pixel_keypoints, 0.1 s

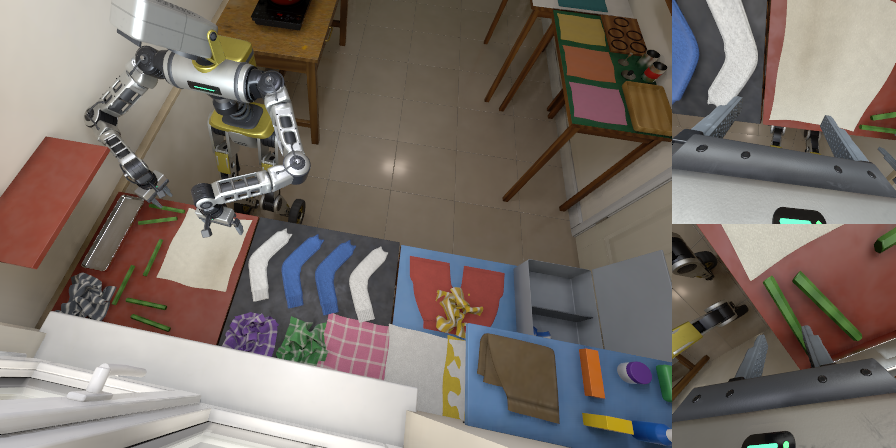R -688 -99 1303, -2 44 90, -47 79 -39, 49. L -388 10 1134, -2 44 90, -96 -25 10, 110. Base. Camera 1980, 2 -44 -90

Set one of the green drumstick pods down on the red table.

R314441503332457501323474504 L378479500 B500500500
